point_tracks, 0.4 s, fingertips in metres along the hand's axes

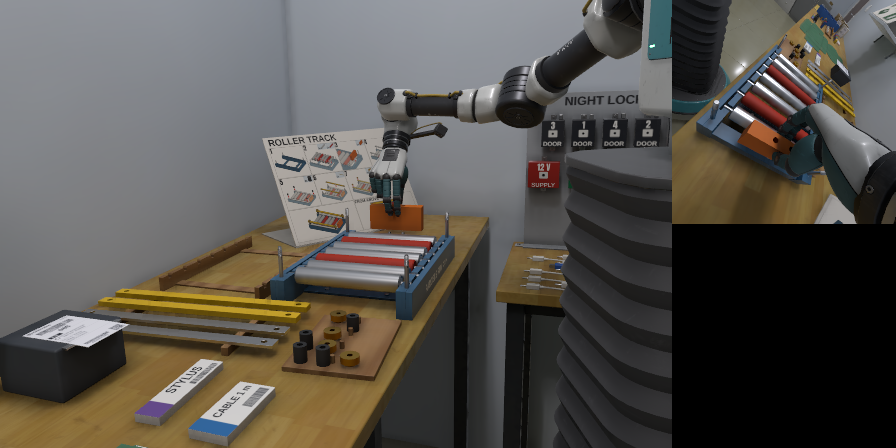R 137 -35 1333, 4 97 22, -36 22 -90, 18, tips 15 29 124, 24 62 126, 7 62 125, -10 43 56, -22 42 51. Base. Camera 380, -4 -97 -22
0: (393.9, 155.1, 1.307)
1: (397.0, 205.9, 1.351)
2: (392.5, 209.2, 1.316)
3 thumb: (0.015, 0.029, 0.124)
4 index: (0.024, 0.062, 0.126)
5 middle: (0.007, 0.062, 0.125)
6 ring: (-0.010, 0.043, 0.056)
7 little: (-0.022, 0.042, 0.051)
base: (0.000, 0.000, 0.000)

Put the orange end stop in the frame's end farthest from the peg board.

0: (393.3, 156.8, 1.309)
1: (395.7, 208.4, 1.344)
2: (392.9, 210.3, 1.323)
3 thumb: (0.019, 0.056, 0.114)
4 index: (0.021, 0.046, 0.121)
5 middle: (0.006, 0.049, 0.119)
6 ring: (-0.010, 0.044, 0.055)
7 little: (-0.021, 0.041, 0.051)
